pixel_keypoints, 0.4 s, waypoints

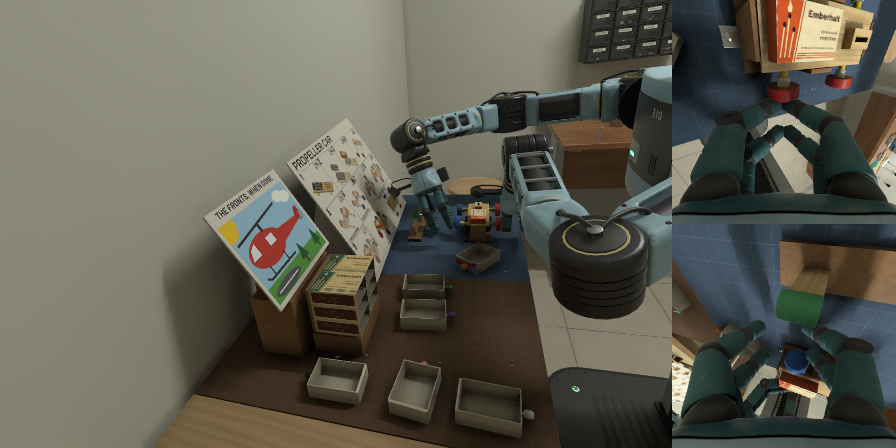R 248 0 905, 35 94 -2, 34 -10 94, 36, tips 19 -26 131, 19 26 131, -19 34 132, -19 -25 131. L 398 -3 862, 28 56 78, 21 -83 52, 0, tips 19 4 131, 19 -8 131, -19 -6 131, -19 6 131. Base. Camera 450, -14 -90 -41

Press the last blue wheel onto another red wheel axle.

R587429514603501511606497518t500499500i500502500m500495499r500498500 Lt500497499i500506498m500507498r500494498 B500499500
